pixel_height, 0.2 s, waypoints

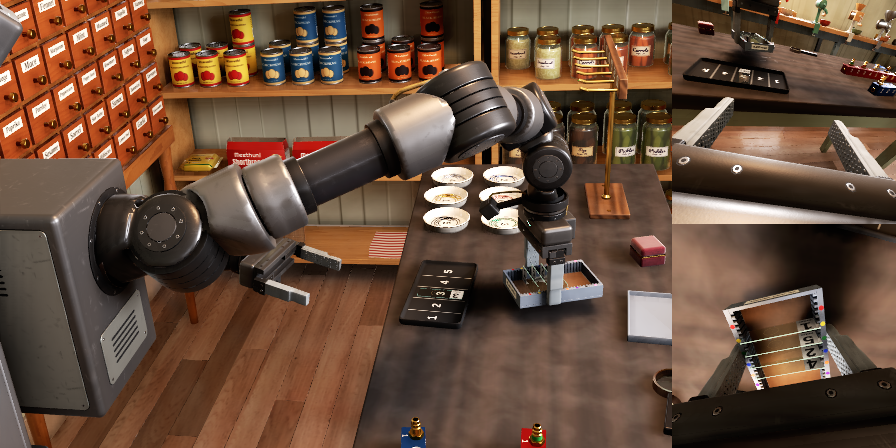R 273 699 1187, 0 100 0, -15 0 99, 86. L -85 696 1240, 89 17 -43, -43 0 -90, 110. Camera 745, -3 43 90, 100 8 0

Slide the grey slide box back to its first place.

R545290029501506499494 L317279049500500500500
